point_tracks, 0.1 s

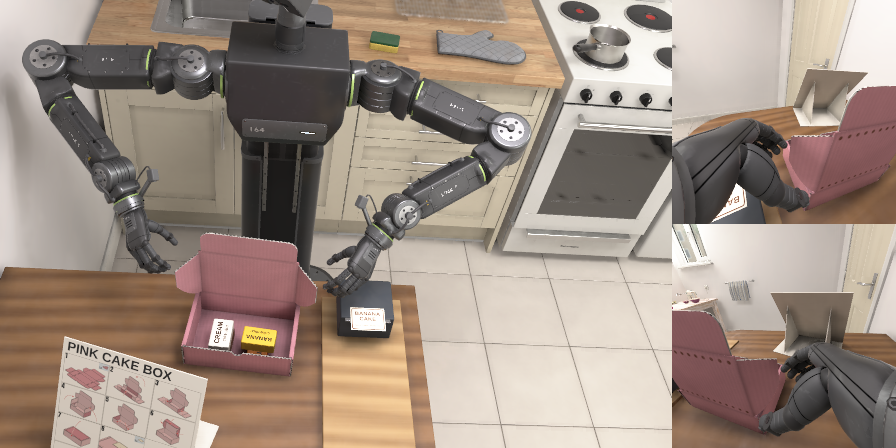R -355 63 1485, 63 58 52, -9 72 -69, 58, tips 13 5 105, 18 75 105, 3 75 105, -10 75 102, -23 77 91. L -12 107 1492, -77 41 50, 7 -72 69, 58, tips 13 -5 105, 18 -75 105, 3 -75 105, -11 -75 102, -23 -77 91. Base. Camera 2148, 10 -69 -72
0: (123.6, 219.6, 1.422)
1: (172.4, 239.2, 1.512)
2: (163.2, 266.5, 1.458)
3: (0.013, 0.005, 0.105)
4: (0.018, 0.075, 0.105)
5: (0.003, 0.075, 0.105)
6: (-0.010, 0.075, 0.102)
7: (-0.023, 0.077, 0.091)
10: (374.1, 251.4, 1.433)
11: (330.6, 259.4, 1.519)
12: (327.9, 287.3, 1.465)
13: (0.013, -0.005, 0.105)
14: (0.018, -0.075, 0.105)
15: (0.003, -0.075, 0.105)
16: (-0.011, -0.075, 0.102)
17: (-0.023, -0.077, 0.091)
base: (0.000, 0.000, 0.000)

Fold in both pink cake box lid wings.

0: (135.4, 217.1, 1.433)
1: (184.0, 239.8, 1.516)
2: (171.3, 266.5, 1.462)
10: (365.0, 244.3, 1.447)
11: (320.1, 255.9, 1.526)
12: (321.6, 284.0, 1.473)
13: (0.013, -0.004, 0.105)
16: (-0.011, -0.076, 0.102)
17: (-0.023, -0.077, 0.092)
